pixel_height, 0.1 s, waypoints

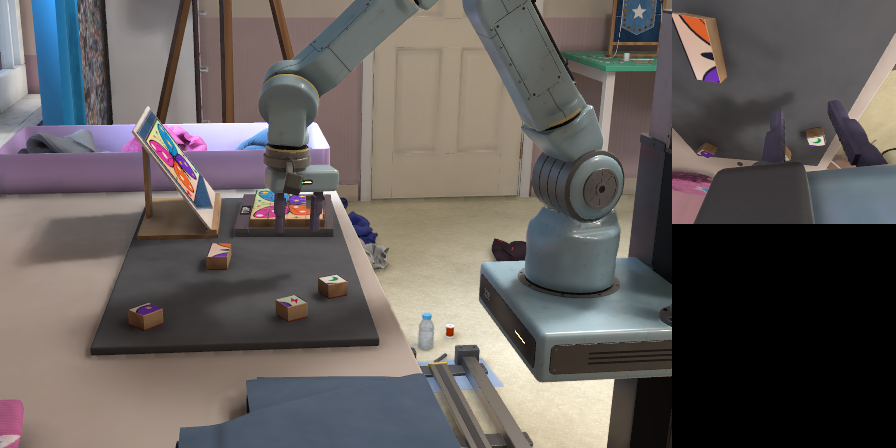R -75 395 1276, -6 100 -2, 93 6 37, 44. Camera 482, 0 30 96, 100 -1 0

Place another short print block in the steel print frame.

R282233083499502501500
